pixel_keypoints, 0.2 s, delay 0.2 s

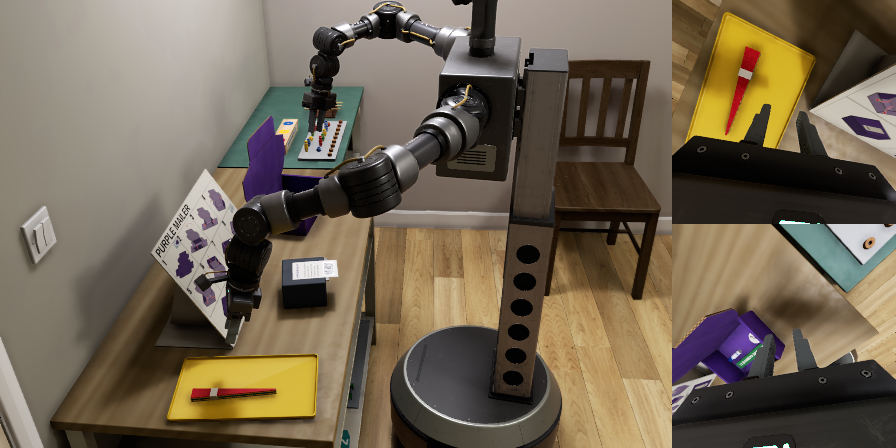R -68 -316 2170, -15 89 42, 70 -21 69, 26. L -228 231 1418, -26 85 46, -17 -51 84, 37. Base. Camera 1015, -5 -86 -50

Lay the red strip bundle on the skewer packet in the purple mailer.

R484304500 L397651459386702463383731461 B500500500
